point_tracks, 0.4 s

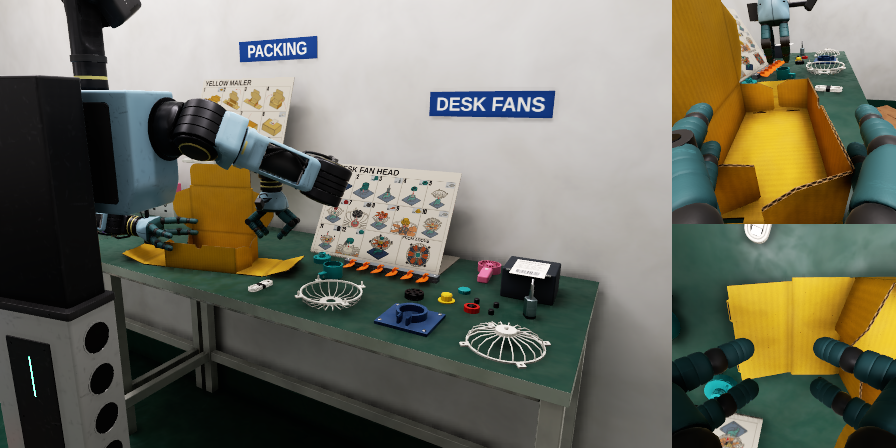R -174 40 1342, 0 98 22, -96 -6 27, 40, tips 19 -28 112, 19 28 113, -19 28 113, -19 -28 112. L -448 29 1407, 96 15 -24, -27 31 -91, 112, tips 19 66 131, 19 -66 131, -19 -66 131, -19 66 131. Base. Camera 455, 0 -97 -24
0: (270.8, 194.7, 1.316)
1: (282.3, 238.4, 1.334)
2: (262.1, 236.9, 1.351)
3: (0.019, -0.028, 0.112)
4: (0.019, 0.028, 0.113)
5: (-0.019, 0.028, 0.113)
6: (-0.019, -0.028, 0.112)
10: (144.4, 226.7, 1.435)
11: (167.1, 240.9, 1.347)
12: (192.7, 225.8, 1.467)
13: (0.019, 0.066, 0.131)
14: (0.019, -0.066, 0.131)
15: (-0.019, -0.066, 0.131)
16: (-0.019, 0.066, 0.131)
base: (0.000, 0.000, 0.000)

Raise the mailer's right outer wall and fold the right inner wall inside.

0: (255.1, 204.2, 1.339)
1: (254.1, 248.4, 1.355)
2: (234.8, 241.2, 1.369)
3: (0.019, -0.029, 0.113)
4: (0.019, 0.029, 0.113)
5: (-0.019, 0.029, 0.113)
10: (144.8, 230.1, 1.439)
11: (167.0, 242.9, 1.348)
12: (192.9, 230.3, 1.471)
13: (0.019, 0.066, 0.132)
14: (0.019, -0.066, 0.130)
15: (-0.019, -0.059, 0.134)
16: (-0.019, 0.063, 0.132)
